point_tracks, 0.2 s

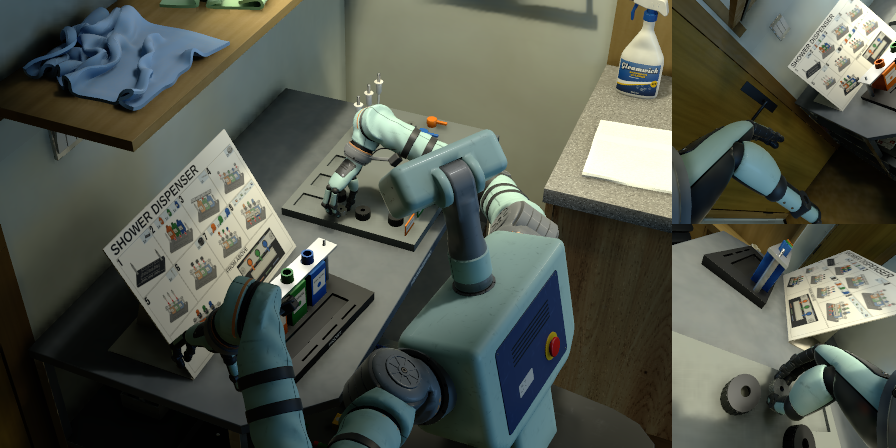R 15 -33 2152, 2 79 61, -82 37 -45, 17, tips 13 27 103, 19 56 105, 5 57 104. L -176 209 1390, 2 79 61, 84 32 -45, 81, tips 13 10 103, 18 -89 104, 3 -90 105. Base. Camera 1329, -2 -79 -61
0: (340.5, 162.7, 2.079)
1: (348.5, 205.0, 2.160)
2: (334.8, 211.1, 2.144)
3: (0.013, 0.027, 0.103)
4: (0.019, 0.056, 0.105)
5: (0.005, 0.057, 0.104)
10: (201.6, 308.2, 1.316)
11: (238.8, 384.5, 1.367)
12: (183.5, 357.0, 1.412)
13: (0.013, 0.010, 0.103)
14: (0.018, -0.089, 0.104)
15: (0.003, -0.090, 0.105)
base: (0.000, 0.000, 0.000)

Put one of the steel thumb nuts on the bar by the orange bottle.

0: (340.1, 157.3, 2.067)
1: (345.3, 201.2, 2.145)
2: (337.3, 204.8, 2.136)
3: (0.016, 0.054, 0.091)
4: (0.018, 0.040, 0.099)
5: (0.005, 0.042, 0.098)
10: (201.6, 308.3, 1.316)
11: (238.8, 384.6, 1.367)
12: (183.5, 357.0, 1.412)
